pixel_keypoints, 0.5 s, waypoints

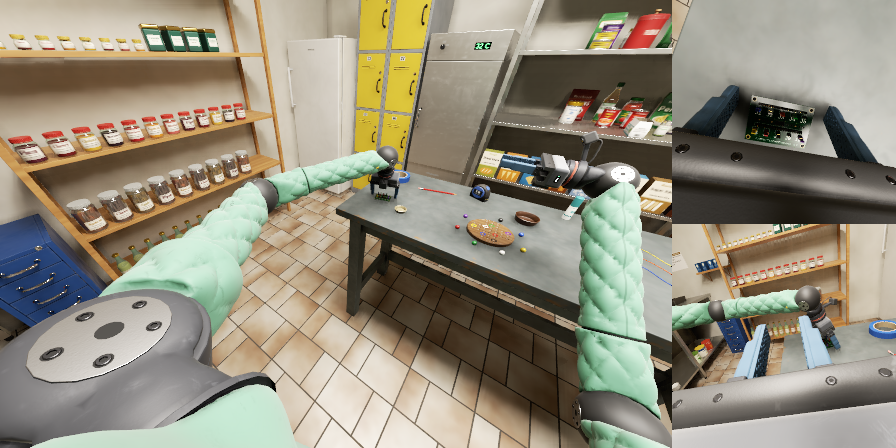R 465 -172 612, -83 -35 42, 55 -51 66, 33. L 222 -141 1035, 13 55 82, 93 22 -29, 95. Camera 1322, 0 -80 -60

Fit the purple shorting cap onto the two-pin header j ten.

R723422500 L550405456561439460536433461
